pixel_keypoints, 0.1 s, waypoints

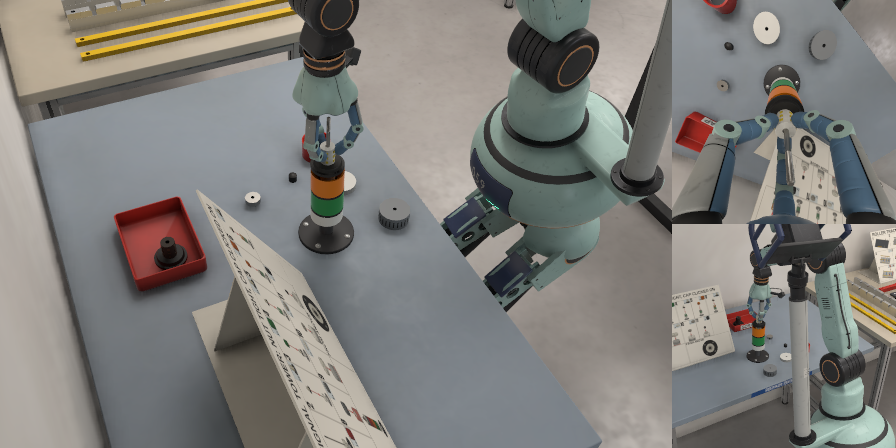R -15 -122 1093, 1 69 73, 54 61 -58, 18, tips 0 -16 146, 15 9 146, -15 9 146. Base. Camera 1712, 2 -67 -74

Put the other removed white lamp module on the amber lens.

R489292504487380500494392507t500508497i488493494m511495495 B500500500
